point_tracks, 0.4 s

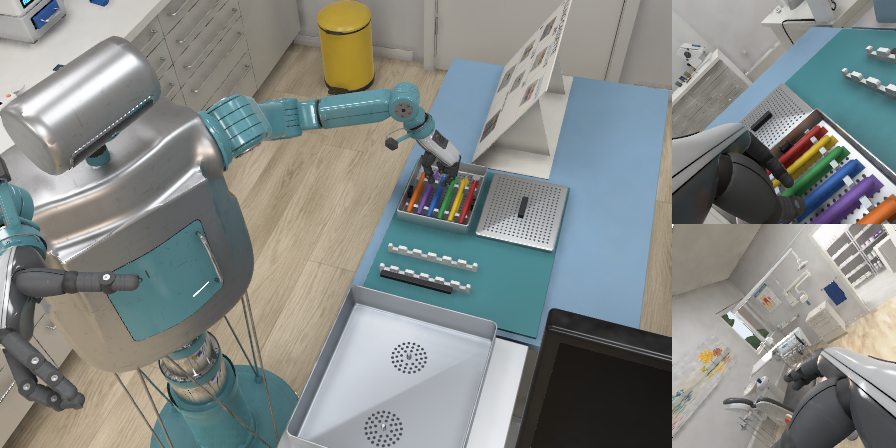R -222 104 640, 95 24 -18, -30 80 -52, 96, tips 15 -12 123, 21 106 124, 4 106 125. L 240 -102 1609, -1 64 77, -94 -27 20, 5, tips 16 -33 125, 16 -62 125, 7 -44 74. Base. Camera 1233, -9 -66 -75
0: (-13.4, 300.8, 0.662)
1: (125.6, 281.7, 0.670)
2: (65.7, 391.6, 0.609)
3: (0.015, -0.012, 0.123)
4: (0.021, 0.106, 0.124)
5: (0.004, 0.106, 0.125)
10: (444.0, 142.3, 1.516)
11: (431.9, 178.2, 1.611)
12: (442.3, 180.9, 1.606)
13: (0.016, -0.033, 0.125)
14: (0.016, -0.062, 0.125)
15: (0.007, -0.044, 0.074)
base: (0.000, 0.000, 0.000)

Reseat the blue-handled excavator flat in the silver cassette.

10: (444.2, 140.6, 1.513)
11: (432.0, 176.7, 1.607)
12: (442.3, 179.4, 1.602)
14: (0.016, -0.061, 0.125)
15: (0.007, -0.044, 0.073)
